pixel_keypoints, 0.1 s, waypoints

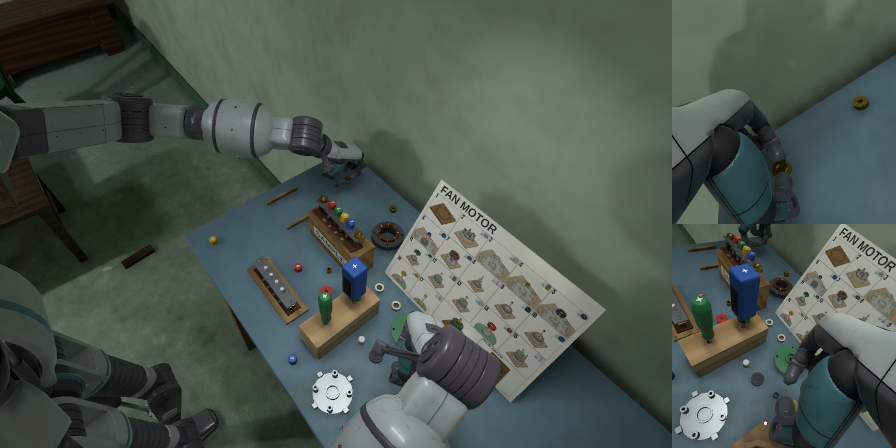R 117 257 810, -28 67 69, 32 -61 72, 8, tips 24 38 133, 26 78 136, 9 54 92. L 33 -130 1302, 2 61 79, -80 49 -35, 6, tips 25 -38 133, 27 -74 135, 9 -55 80. Base. Camera 999, -2 -62 -79

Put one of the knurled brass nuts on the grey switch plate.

R586654500558713498562692503t500499500i501499500m500500499 L486398478485445481489441478t501495498i501505497m500500500 B500500500
